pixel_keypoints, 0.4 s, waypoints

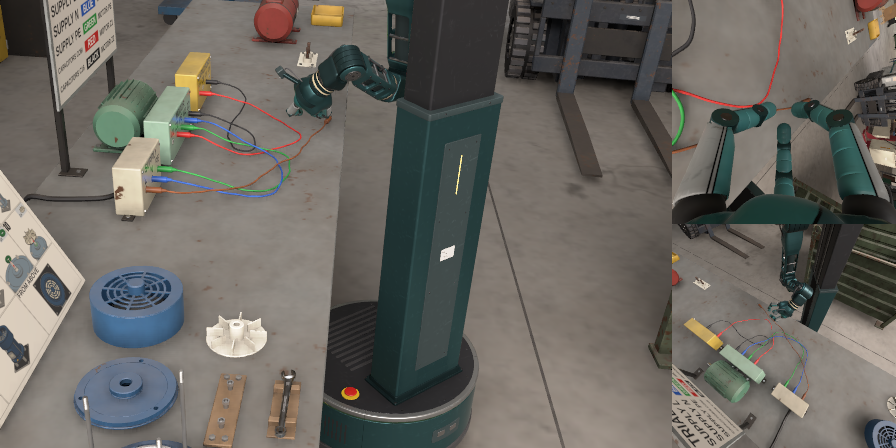R -73 -289 1965, -18 15 97, 85 -47 23, 22, tips 0 -20 153, 17 10 153, -17 10 153. Base. Camera 815, 5 -87 -49

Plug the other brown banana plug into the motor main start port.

R483299533477328534494317530t500500500i500500500m500501500 B500500500
